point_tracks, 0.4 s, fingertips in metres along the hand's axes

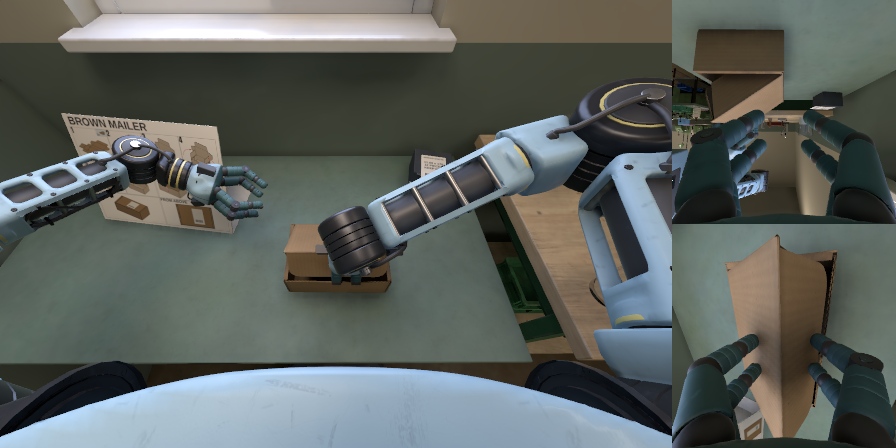R 20 66 514, 1 21 98, -1 98 -21, 52, tips 19 -33 131, 19 35 132, -19 36 132, -19 -34 131. L -179 -57 542, 86 28 42, 1 -84 54, 40, tips 18 28 131, 19 -28 131, -19 -28 131, -19 28 131. Base. Head 0 57. Camera 610, 0 -54 -84
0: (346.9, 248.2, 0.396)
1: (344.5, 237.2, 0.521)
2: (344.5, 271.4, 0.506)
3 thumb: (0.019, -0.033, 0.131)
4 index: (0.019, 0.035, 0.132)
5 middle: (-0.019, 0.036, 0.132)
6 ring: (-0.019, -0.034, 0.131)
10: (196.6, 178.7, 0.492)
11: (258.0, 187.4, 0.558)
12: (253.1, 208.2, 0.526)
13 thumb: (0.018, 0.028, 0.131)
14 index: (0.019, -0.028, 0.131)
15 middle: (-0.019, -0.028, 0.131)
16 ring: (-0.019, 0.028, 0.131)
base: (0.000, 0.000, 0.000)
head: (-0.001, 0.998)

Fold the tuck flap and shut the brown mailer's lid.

0: (346.4, 266.6, 0.410)
1: (344.3, 249.8, 0.531)
2: (344.2, 272.9, 0.527)
3 thumb: (0.019, -0.027, 0.130)
4 index: (0.019, 0.025, 0.130)
5 middle: (-0.019, 0.024, 0.130)
6 ring: (-0.019, -0.024, 0.129)
10: (196.8, 178.5, 0.492)
11: (258.1, 187.3, 0.559)
12: (253.2, 208.1, 0.527)
15 middle: (-0.019, -0.027, 0.131)
head: (0.000, 0.998)
